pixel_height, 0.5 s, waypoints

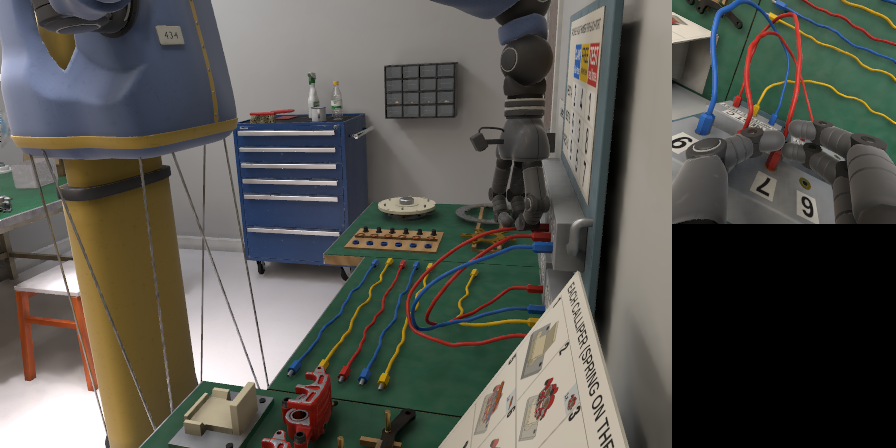R 284 278 851, -3 99 -12, -9 11 99, 0, tips 0 -11 158, 15 14 159, -15 7 161. Base. Camera 499, -1 29 96, 100 5 0

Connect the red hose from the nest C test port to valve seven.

R519225226500500500517t500488501i500509501m500513500 B500500500
